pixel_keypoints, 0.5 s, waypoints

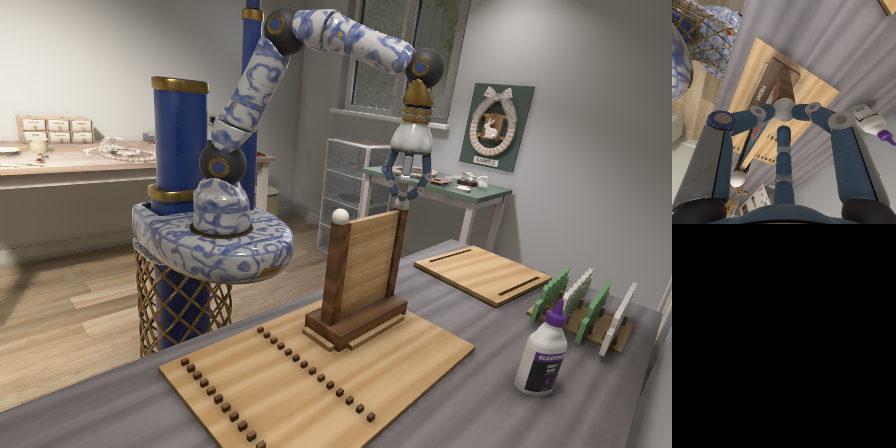R 146 -67 833, -11 94 32, 72 29 -63, 23, tips 0 -20 146, 16 9 145, -16 9 145. Base. Camera 1277, 11 -94 -31

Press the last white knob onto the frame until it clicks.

R574373503555452509577461496t500493501i507504502m493504502 B500500500
